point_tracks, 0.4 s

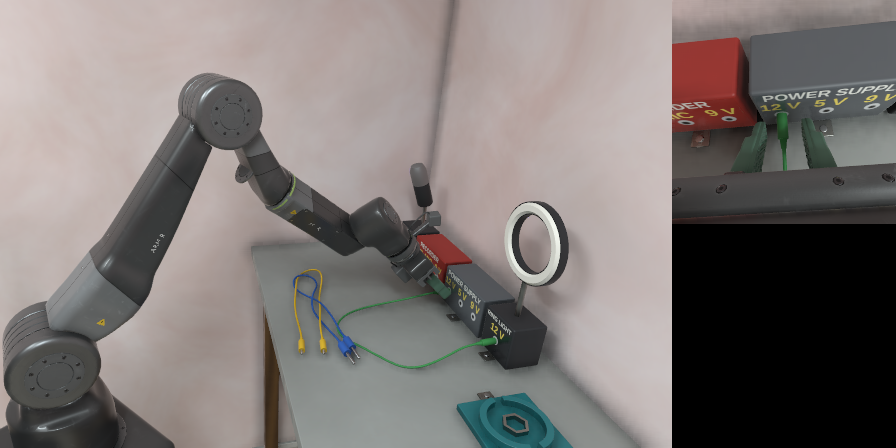R 220 133 1021, 64 62 46, 26 39 -89, 36. Base. Camera 1373, 6 -92 -39
0: (406.0, 252.3, 0.966)
1: (432.5, 279.3, 1.046)
2: (444.2, 292.5, 0.996)
base: (0.000, 0.000, 0.000)

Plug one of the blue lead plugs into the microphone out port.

0: (378.3, 230.9, 0.957)
1: (412.2, 264.0, 1.020)
2: (417.3, 276.9, 0.969)
